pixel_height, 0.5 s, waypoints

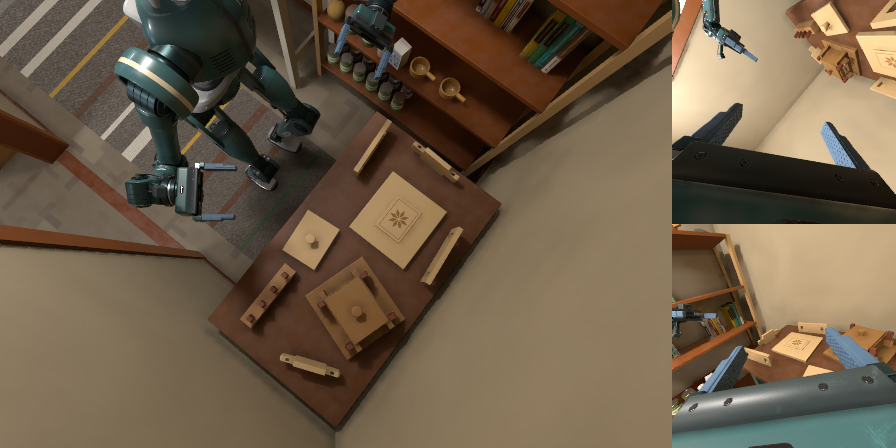R -252 829 185, 100 7 1, 1 -2 -100, 110. L 61 825 520, -35 7 -94, 86 42 -29, 110. Base. Camera 1152, 0 99 13, 100 0 0

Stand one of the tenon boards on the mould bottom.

R230192322500500500500 L358062327500500500500 B574442523
